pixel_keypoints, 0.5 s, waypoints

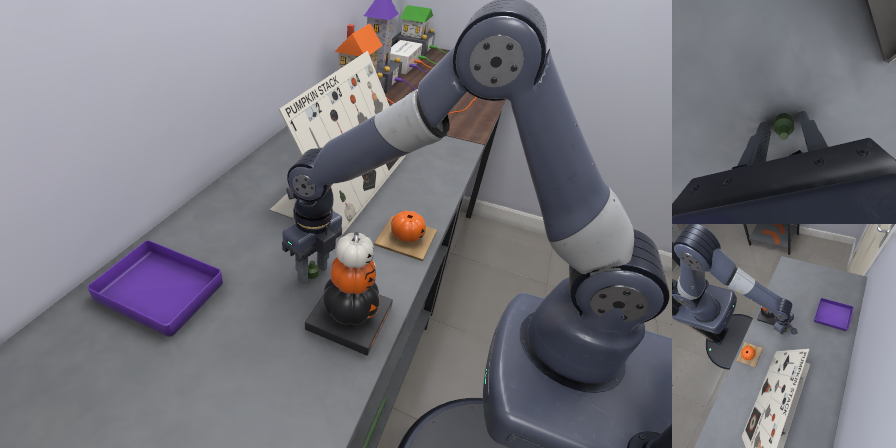R -46 91 868, -4 78 63, 69 -43 58, 42. Base. Camera 630, 3 -78 -63

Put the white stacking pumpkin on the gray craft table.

R484457423457549422496513452 B500500500
